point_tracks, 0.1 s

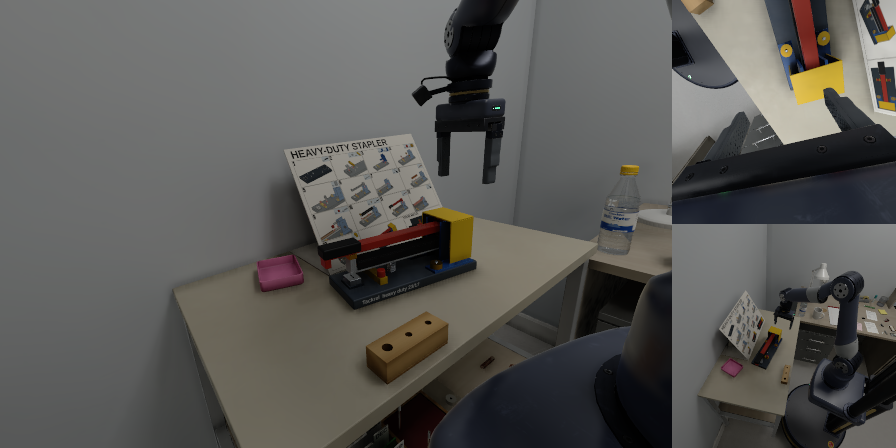R 233 -93 566, 8 95 31, -42 -25 87, 94. Camera 318, -8 -95 -31
0: (467.3, 101.0, 0.529)
1: (490.5, 175.6, 0.516)
2: (441.1, 168.6, 0.616)

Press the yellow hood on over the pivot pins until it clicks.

done
